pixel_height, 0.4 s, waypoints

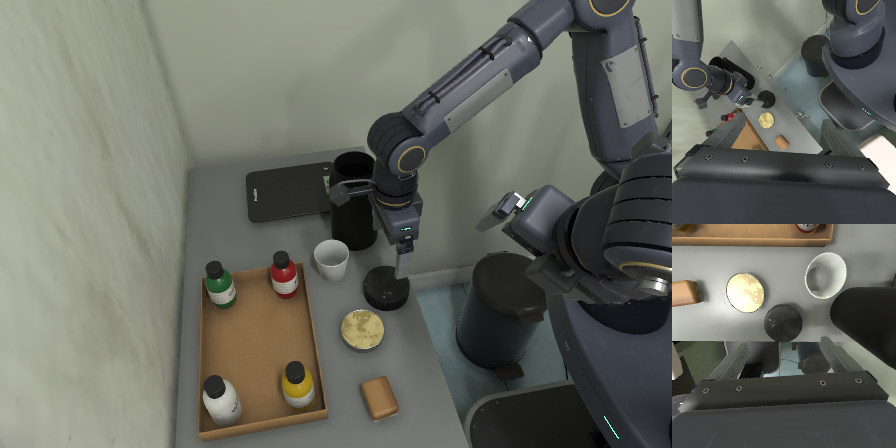R 75 634 532, 0 100 1, -27 0 96, 104. L 203 413 329, -2 84 55, 77 36 -53, 110. Camera 771, -2 73 68, 100 3 0

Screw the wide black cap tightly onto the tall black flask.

R387271068500500500500 L529253354515482495500
